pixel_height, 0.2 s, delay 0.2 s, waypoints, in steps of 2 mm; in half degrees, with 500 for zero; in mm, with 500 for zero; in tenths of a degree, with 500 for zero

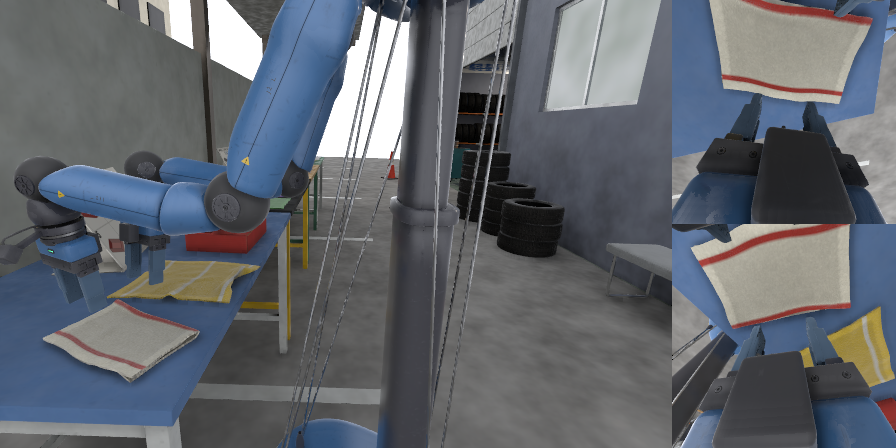R -399 313 708, -6 99 -11, -89 0 45, 60. L -452 314 598, 6 99 11, 89 0 -45, 60. Base. Camera 1232, 1 26 97, 100 -3 0

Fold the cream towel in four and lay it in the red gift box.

R144276456500499500500 L085300456500498500500 B500501500
